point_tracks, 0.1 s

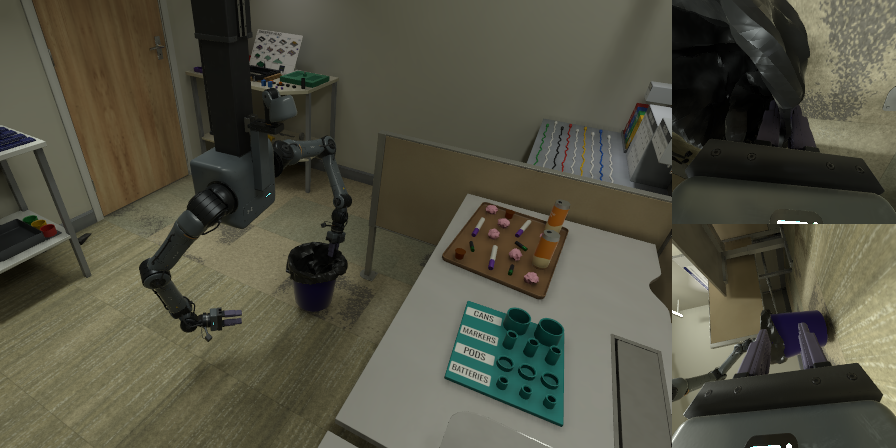R -432 414 1778, 95 -3 30, -14 84 53, 41. L -19 156 2092, -18 95 26, 70 -6 71, 17. Base. Camera 1581, 4 -83 -56
0: (209.7, 319.0, 1.742)
1: (238.1, 311.2, 1.762)
2: (237.9, 320.9, 1.794)
10: (335.7, 231.3, 2.060)
11: (333.9, 252.5, 2.105)
12: (328.9, 253.3, 2.079)
base: (0.000, 0.000, 0.000)

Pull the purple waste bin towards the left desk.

0: (209.9, 319.0, 1.742)
1: (238.3, 311.2, 1.762)
2: (238.1, 320.9, 1.795)
10: (336.0, 231.0, 2.061)
11: (333.6, 252.3, 2.102)
12: (329.5, 253.0, 2.080)
base: (0.007, -0.004, 0.000)
